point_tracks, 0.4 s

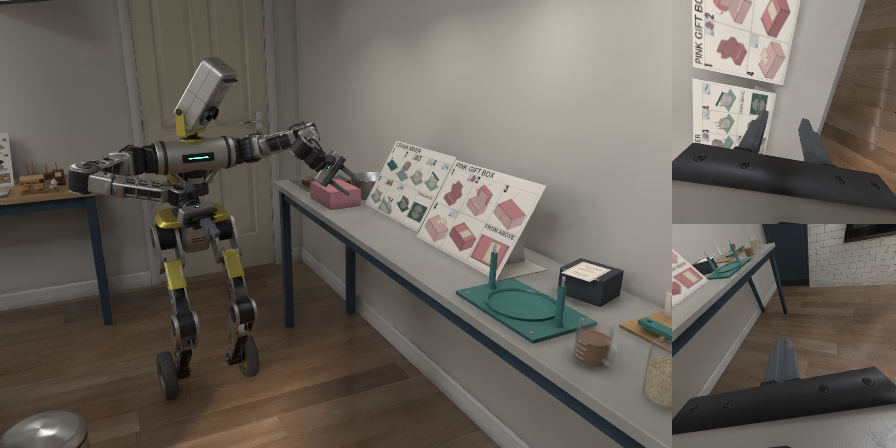R -367 27 1637, 68 58 -45, -67 23 -71, 0. L 49 -126 1770, 75 55 37, -59 81 0, 44. Base. Camera 632, -1 -95 -31
0: (192.4, 209.4, 1.691)
1: (217.1, 231.2, 1.644)
2: (211.7, 232.8, 1.630)
10: (322.1, 163.3, 1.726)
11: (344.2, 192.5, 1.770)
12: (355.6, 176.9, 1.770)
base: (0.000, 0.000, 0.000)

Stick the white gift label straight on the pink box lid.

0: (192.9, 209.4, 1.692)
1: (217.6, 231.1, 1.645)
2: (212.1, 232.7, 1.631)
10: (322.2, 163.2, 1.727)
11: (344.3, 192.5, 1.771)
12: (355.7, 176.8, 1.771)
base: (0.000, 0.000, -0.141)
